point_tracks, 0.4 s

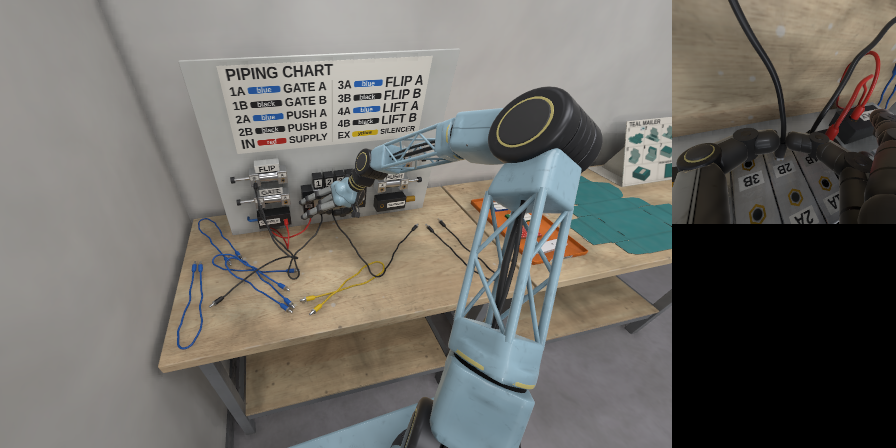R -19 -39 1055, -46 50 73, -87 -10 -48, 6, tips 0 -17 157, 30 109 168, 0 12 159, -30 109 169. Base. Head -16 40. Camera 750, 0 -77 -64
0: (345.9, 193.8, 0.967)
1: (333.0, 212.8, 1.061)
2: (326.9, 212.0, 1.049)
3: (0.000, -0.017, 0.157)
4: (0.030, 0.109, 0.168)
5: (0.000, 0.012, 0.159)
6: (-0.030, 0.109, 0.169)
base: (0.000, 0.000, 0.000)
head: (-0.281, 0.698)

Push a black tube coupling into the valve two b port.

0: (347.3, 194.3, 0.947)
1: (336.9, 214.1, 1.047)
2: (324.8, 212.5, 1.023)
3: (0.000, -0.027, 0.158)
4: (0.030, 0.125, 0.157)
5: (0.000, 0.024, 0.160)
6: (-0.030, 0.125, 0.157)
